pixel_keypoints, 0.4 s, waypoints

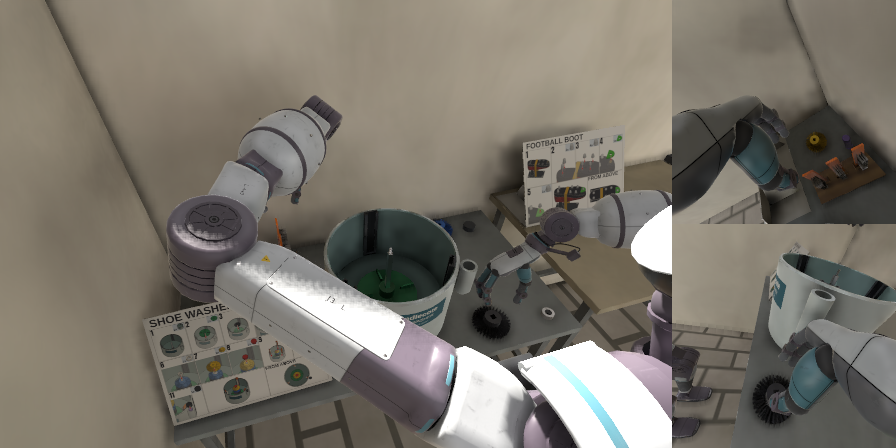R 473 210 1070, 2 91 42, -100 -1 7, 63, tips 22 16 153, 34 99 155, 9 100 155. L -151 -61 990, 2 75 66, 97 -18 18, 62, tips 22 -16 154, 34 -99 155, 9 -99 155. Base. Camera 1021, -3 -74 -67

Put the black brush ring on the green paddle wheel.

R666571529675623530644622528t500500500i500500500 L436406499455460498428468500t500499500i500500500 B500500500
